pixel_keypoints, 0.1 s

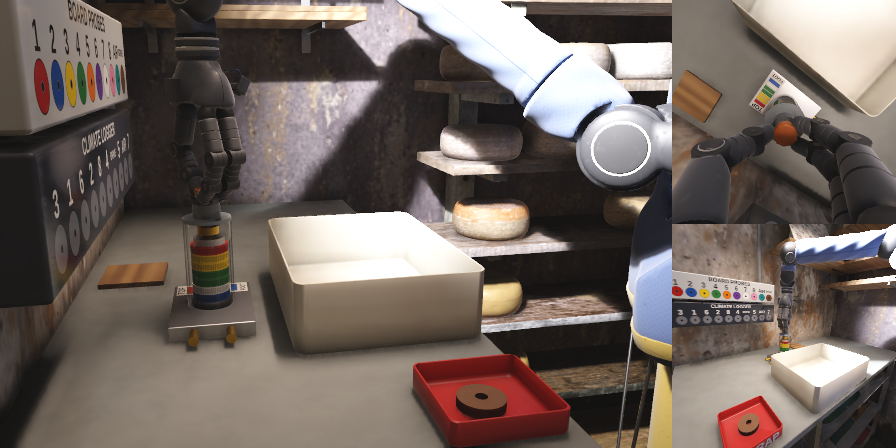R -189 -54 884, 0 97 25, 70 17 -69, 20, tips 0 -22 176, 15 20 178, -15 20 177. Base. Camera 1222, -1 -97 -24

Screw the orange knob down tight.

R365317500369440498372445504t500519493i500486495m500489496 B500500500
